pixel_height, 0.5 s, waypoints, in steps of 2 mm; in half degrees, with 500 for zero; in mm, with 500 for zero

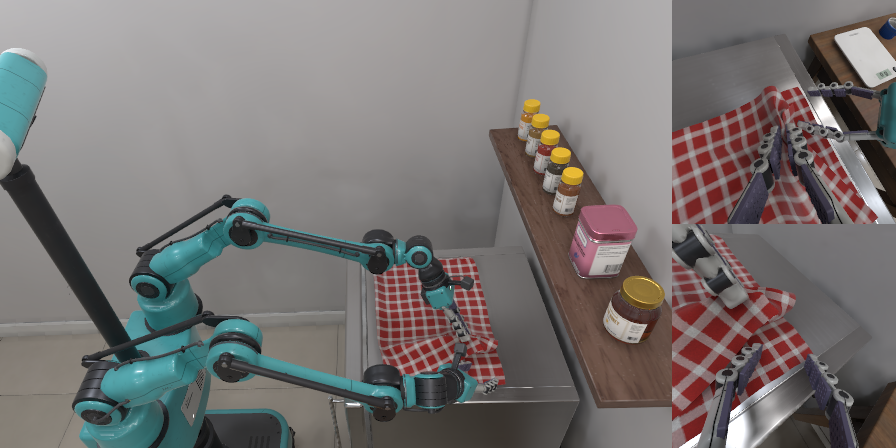R 255 1124 689, 57 64 51, 70 -6 -71, 64. L 230 1064 776, 42 84 -34, -27 -24 -93, 8. Camera 2005, -6 65 76, 100 9 0

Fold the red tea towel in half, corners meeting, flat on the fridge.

R478374441500500500500 L462332470501500501497
